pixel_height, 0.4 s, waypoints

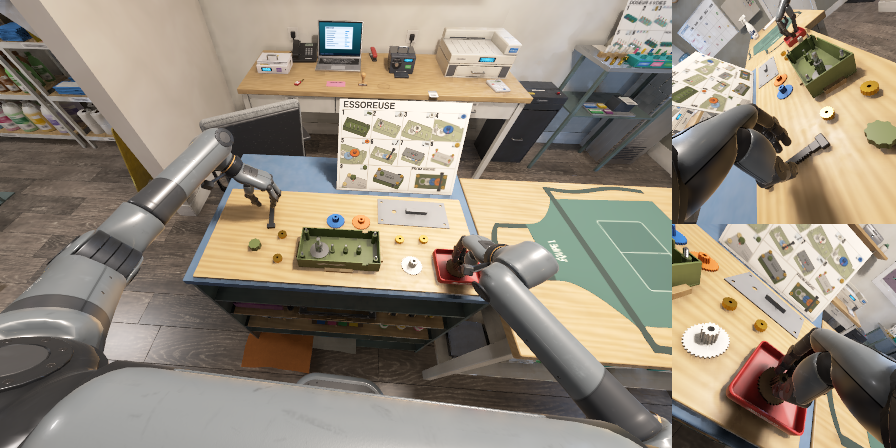R 341 594 312, 0 100 0, 6 0 100, 12, tips 16 31 124, 25 59 125, 6 60 125, -14 42 56. L -225 573 515, 0 100 0, -100 0 -7, 25, tips 17 -26 124, 25 -68 124, 6 -67 125, -13 -40 67. Base. Head 6 53. Camera 644, 0 80 60, 100 0 0

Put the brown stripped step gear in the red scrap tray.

R461255090500500500518t501491499i501513499m500511499r500499505 L264202071500500500501t500500500i500500500m500500499r500500499 B500500500
